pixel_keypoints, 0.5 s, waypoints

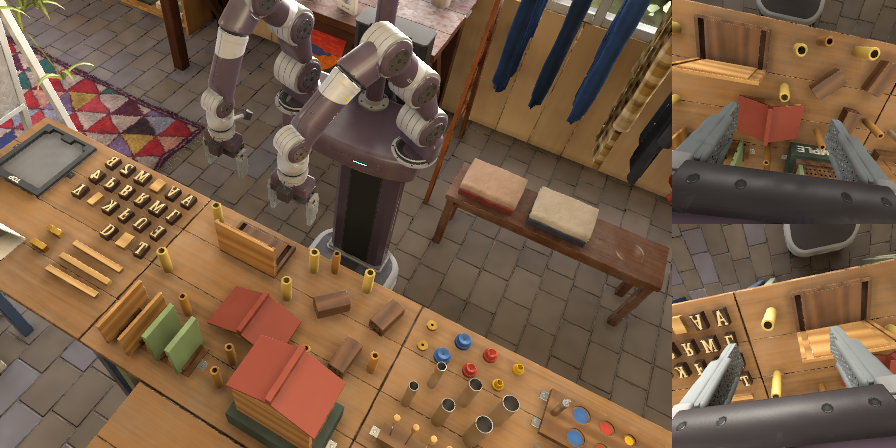R -303 -163 1461, -6 60 80, 87 42 -26, 94. L -105 -35 1286, -6 60 80, 87 42 -26, 94. Base. Camera 1352, 6 -60 -80

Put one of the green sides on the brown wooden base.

R387363500375398500408422500 L401484588423550559387530567 B500500500
